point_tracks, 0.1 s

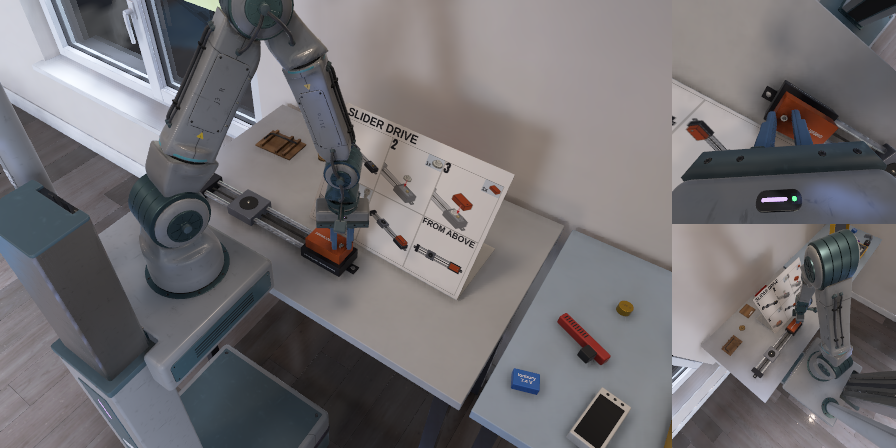R 13 43 1192, -1 69 72, -100 1 -2, 22. Base. Camera 960, 0 -69 -72
0: (341.6, 203.8, 1.105)
1: (350.1, 242.0, 1.192)
2: (331.5, 242.2, 1.191)
base: (0.000, 0.000, 0.000)

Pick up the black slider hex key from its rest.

0: (341.3, 199.4, 1.098)
1: (349.8, 238.1, 1.185)
2: (331.1, 238.2, 1.185)
